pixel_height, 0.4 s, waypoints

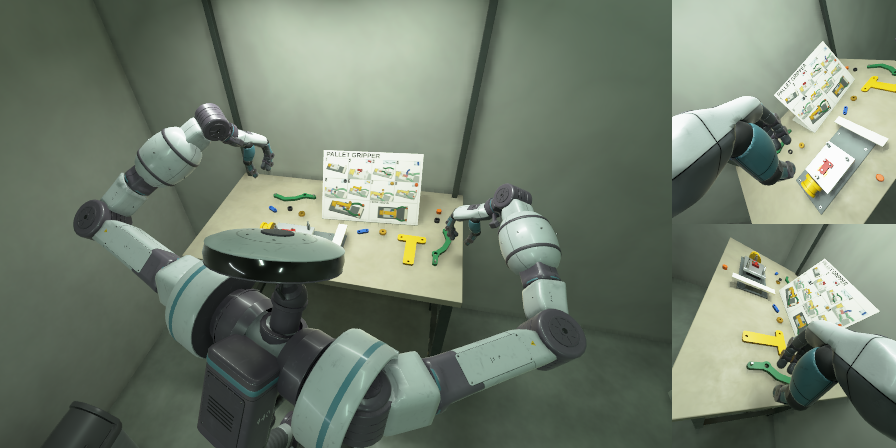R 397 943 945, -2 100 0, -74 -1 68, 30, tips 22 33 153, 33 83 154, 9 84 154. L -304 692 1071, 0 100 0, -58 0 -81, 31, tips 22 -32 154, 34 -83 155, 9 -84 155. Base. Camera 1075, -4 67 74, 100 6 0

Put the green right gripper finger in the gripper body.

R446234066501483499501t500498500i500501500m499500500 L259168383500500500500t500501500m500499500
